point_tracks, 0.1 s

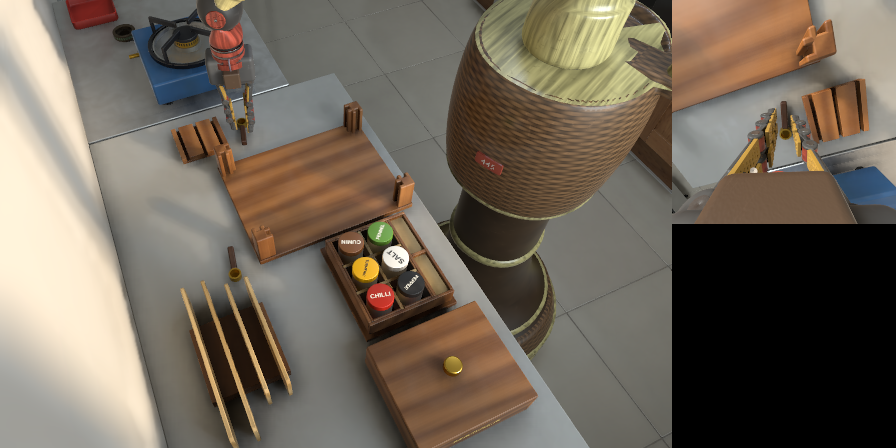R -210 -230 1219, 0 58 82, -99 13 -10, 22. Base. Camera 917, 0 -58 -82
0: (231.8, 75.7, 1.121)
1: (249.5, 117.9, 1.221)
2: (230.3, 120.1, 1.217)
base: (0.000, 0.000, 0.000)

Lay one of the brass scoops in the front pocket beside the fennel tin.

0: (232.4, 77.2, 1.125)
1: (250.0, 119.2, 1.225)
2: (230.9, 121.4, 1.220)
